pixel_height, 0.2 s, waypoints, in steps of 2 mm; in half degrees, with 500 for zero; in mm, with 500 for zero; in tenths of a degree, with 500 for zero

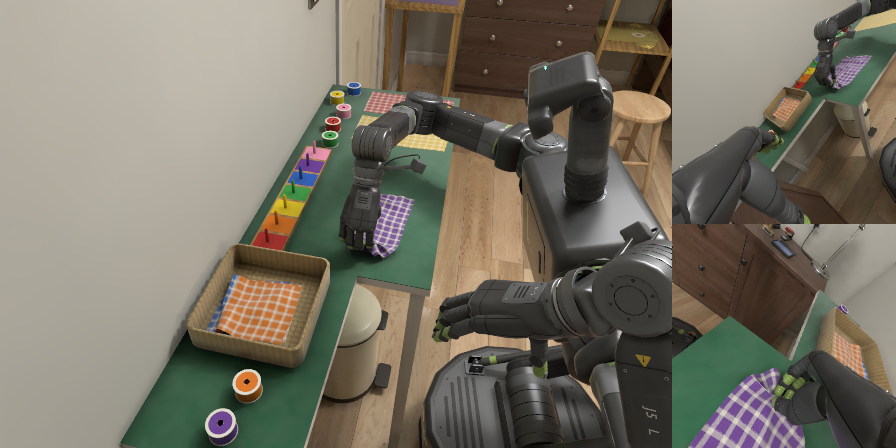R 66 751 780, 4 99 12, -26 13 -96, 0, tips 17 39 125, 21 53 124, 4 51 122, -13 60 122, -27 62 109. L 193 515 350, 0 100 0, 81 0 -59, 96, tips 15 12 123, 21 -106 124, 4 -106 125, -13 -107 122, -28 -104 102. Base. Camera 1598, 0 67 75, 100 1 0

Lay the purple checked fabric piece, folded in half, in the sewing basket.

R367243422500500500501t501504499i500497499m500500500r500501500l500500500 L493343542 B500500500
